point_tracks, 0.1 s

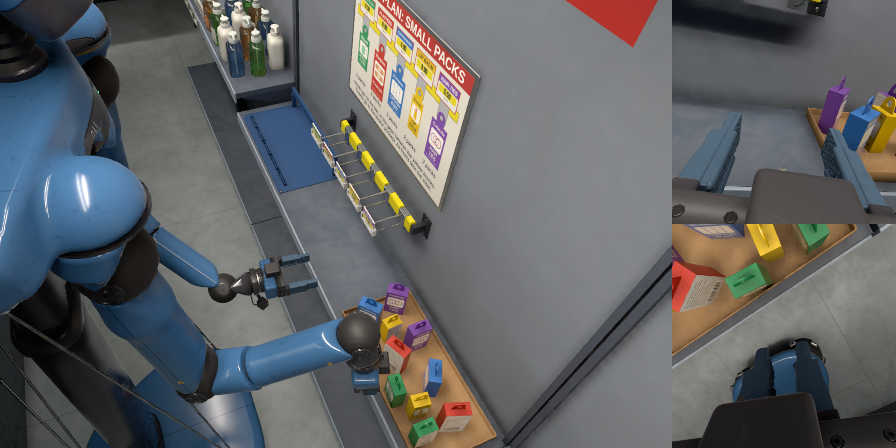R 69 327 1060, 13 61 78, 1 79 -62, 22. L -71 122 1351, 96 -18 21, 28 74 -62, 74. Base. Camera 1988, 4 -65 -76
0: (363.1, 358.0, 0.966)
1: (367.8, 371.9, 1.073)
2: (368.8, 391.9, 1.047)
10: (262.6, 278.8, 1.325)
11: (312.3, 284.0, 1.322)
12: (303.6, 255.6, 1.380)
base: (0.000, 0.000, 0.000)

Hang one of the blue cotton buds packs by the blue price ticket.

0: (366.9, 335.0, 1.005)
1: (370.0, 351.1, 1.112)
2: (369.4, 369.9, 1.086)
10: (262.7, 278.9, 1.325)
11: (312.4, 284.1, 1.322)
12: (303.7, 255.7, 1.380)
